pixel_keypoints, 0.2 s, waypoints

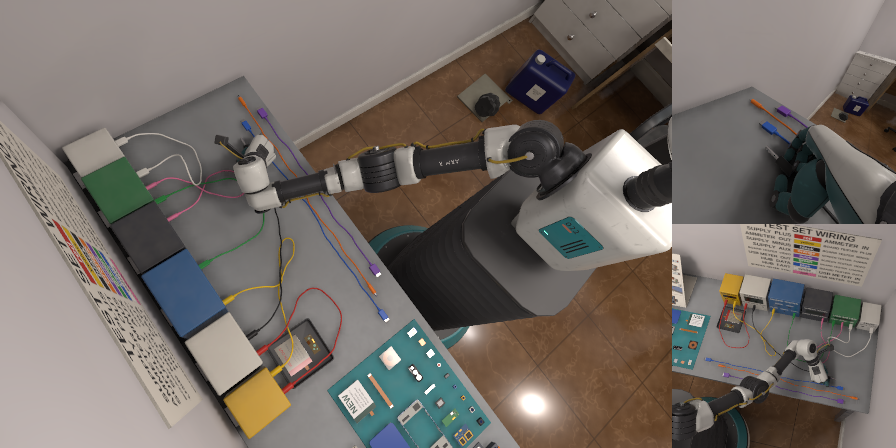R -256 -207 1210, -51 2 86, 55 -76 34, 11, tips 18 29 106, 18 65 107, 7 43 74, -10 40 66, -21 39 59. Base. Camera 1118, 18 -29 -94

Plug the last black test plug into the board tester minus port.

R426380501408396502413388500t500504501i500496501m500500501r500500500l500500500 B500500500
